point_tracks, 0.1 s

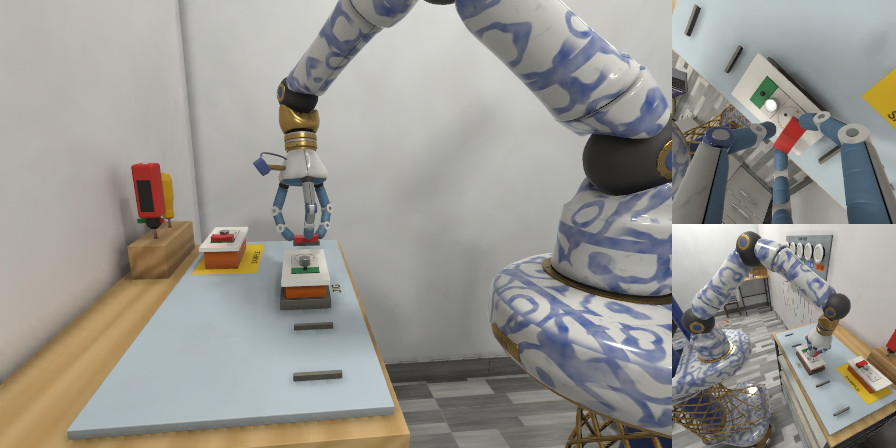R -55 15 650, 6 100 1, -28 1 96, 36, tips 0 -19 144, 28 12 146, -27 11 147. Base. Camera 302, 1 -96 -27
0: (301.3, 166.0, 0.649)
1: (308.5, 231.4, 0.623)
2: (302.4, 231.1, 0.677)
3: (0.000, -0.019, 0.144)
4: (0.028, 0.012, 0.146)
5: (-0.027, 0.011, 0.147)
base: (0.000, 0.000, 0.000)

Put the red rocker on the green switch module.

0: (303.0, 163.8, 0.605)
1: (305.9, 234.2, 0.584)
2: (304.4, 233.7, 0.625)
4: (0.017, 0.010, 0.143)
5: (-0.015, 0.009, 0.143)
